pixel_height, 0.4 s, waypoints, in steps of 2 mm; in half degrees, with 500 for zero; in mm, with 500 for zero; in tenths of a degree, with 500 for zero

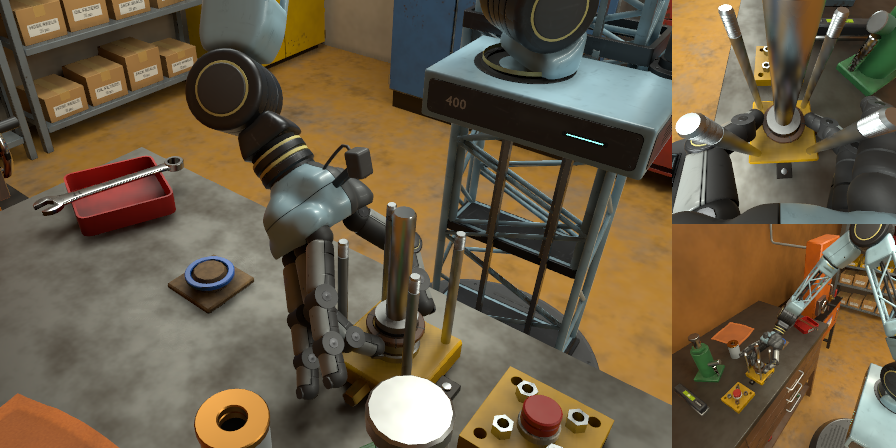R 56 435 447, 57 62 -54, -69 1 -73, 53, tips 0 -39 176, 30 106 171, 0 37 178, -30 104 172. Base. Camera 1398, 0 58 81, 100 0 0

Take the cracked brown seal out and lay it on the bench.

R392298494500500500485t500505499i500493504m500492499r500504497 B500500500
